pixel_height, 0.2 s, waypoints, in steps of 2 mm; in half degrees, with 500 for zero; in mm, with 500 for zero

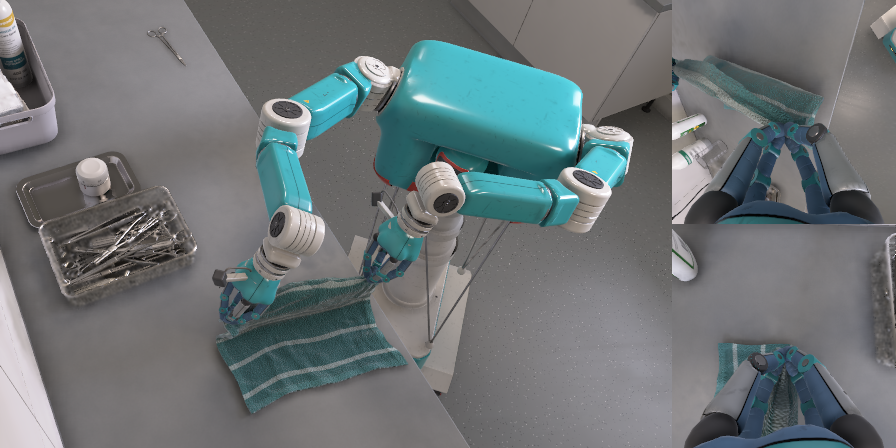R -47 1007 535, -45 85 -27, 15 37 92, 0, tips 0 -3 123, 5 0 126, 0 9 124, -8 0 123. L 201 984 625, -36 90 -23, 16 31 94, 0, tips 0 8 123, 5 0 125, 0 -6 125, -9 0 123. Camera 2030, 11 80 59, 99 -13 0

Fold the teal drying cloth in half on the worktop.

R229316511500500500500t500528476i459500458m500460463r538500464 L375274525500500500499t500472478i462500460m500539459r538500466
